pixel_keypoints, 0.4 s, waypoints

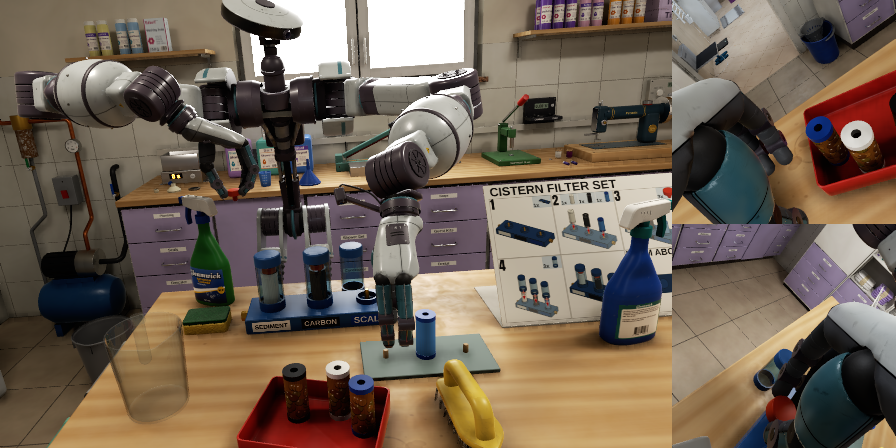R -228 -80 1050, 16 95 27, 92 -25 31, 21, tips 21 35 153, 29 78 155, 6 74 155. L 89 158 745, 6 95 29, 4 -30 95, 46, tips 21 -24 153, 30 -91 155, 6 -91 154. Base. Camera 522, -7 -95 -31

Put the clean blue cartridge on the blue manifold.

R385364499391446501402443497t501508498i500494498m500499500 L589501630585586618594607634t500499500i500499500m500500500 B500500500
